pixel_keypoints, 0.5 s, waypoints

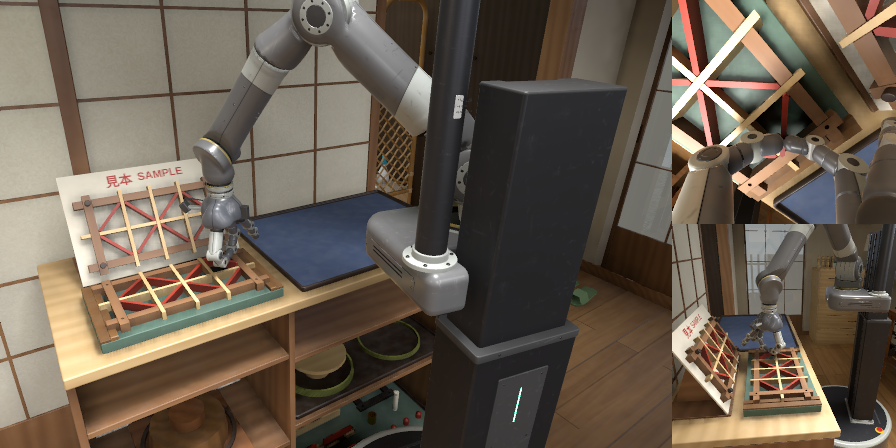R -270 89 1191, -2 90 43, 19 -42 89, 0, tips 0 -13 158, 30 123 159, 0 10 160, -30 125 157. Base. Camera 1432, 3 -91 -41

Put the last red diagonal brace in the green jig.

R388493504390561503393555503t500514490i500499500m500479486r500500500 B500500500
